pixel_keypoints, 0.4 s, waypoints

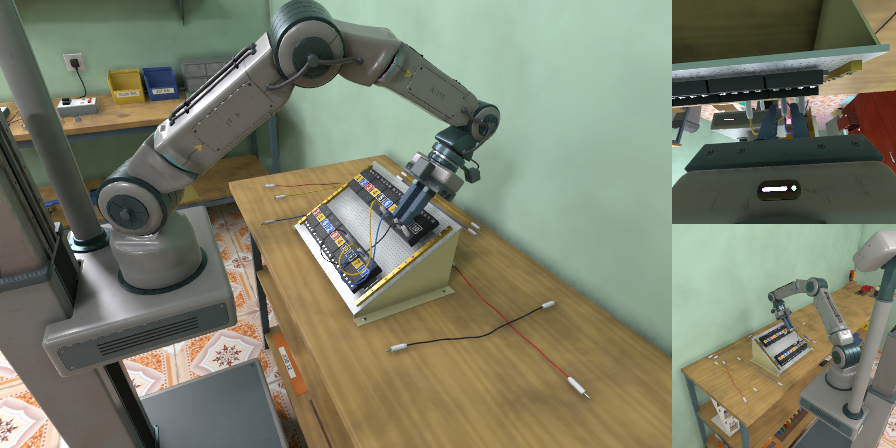R 135 -17 766, -56 80 21, 43 50 -75, 17. Base. Camera 564, 1 -84 -55

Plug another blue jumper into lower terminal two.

R612358498571429512583444504 B500500500
